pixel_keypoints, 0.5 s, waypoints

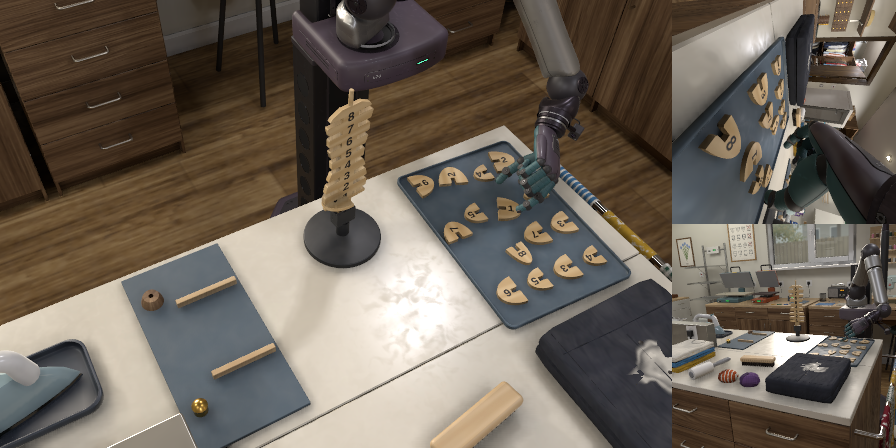R 343 -61 1402, -75 60 27, 32 69 -65, 46, tips 15 5 124, 15 88 126, 6 44 74, -10 41 66, -21 39 60. Base. Camera 1950, 1 -66 -75

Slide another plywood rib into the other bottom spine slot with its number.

R730428497670445511673479514t500500500i500501500m500500500r500500500l501500499 B500499500
